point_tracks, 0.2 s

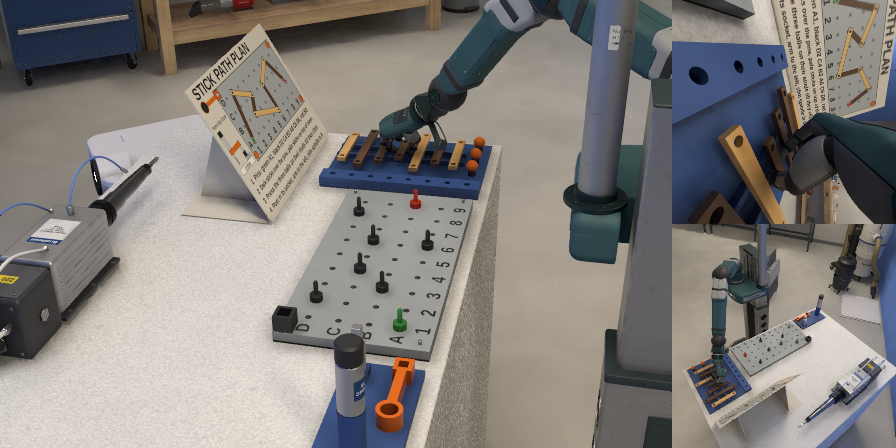R 143 -165 2008, 18 43 88, -97 -9 24, 11, tips 15 29 124, 16 65 125, 6 44 74. Base. Camera 1774, -4 -87 -49
0: (393.8, 117.5, 1.902)
1: (407.7, 147.6, 2.004)
2: (393.7, 146.5, 2.012)
3: (0.015, 0.029, 0.124)
4: (0.016, 0.065, 0.125)
5: (0.006, 0.044, 0.074)
base: (0.000, 0.000, 0.000)

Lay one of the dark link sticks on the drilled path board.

0: (393.7, 117.6, 1.903)
1: (407.3, 147.6, 2.005)
2: (393.9, 146.6, 2.012)
3: (0.015, 0.031, 0.124)
4: (0.015, 0.064, 0.125)
